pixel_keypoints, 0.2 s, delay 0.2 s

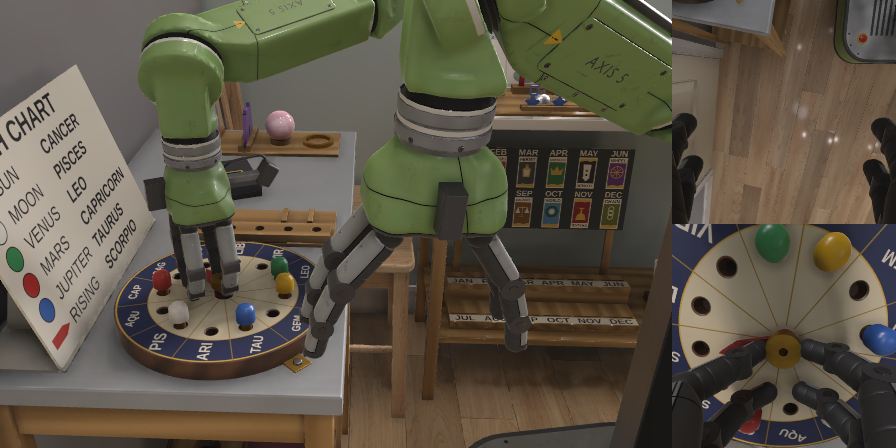R -149 65 782, 0 88 48, 40 44 -81, 21, tips 18 -19 147, 18 19 146, -18 14 145, -18 -14 145. L 57 72 503, -6 85 52, 99 -1 13, 126, tips 18 74 147, 18 -74 147, -18 -74 147, -18 74 147. Camera 474, 0 -88 -47

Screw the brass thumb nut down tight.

R364433518381563508367579526t500507498i500493498m500499499r500501499 L597430500
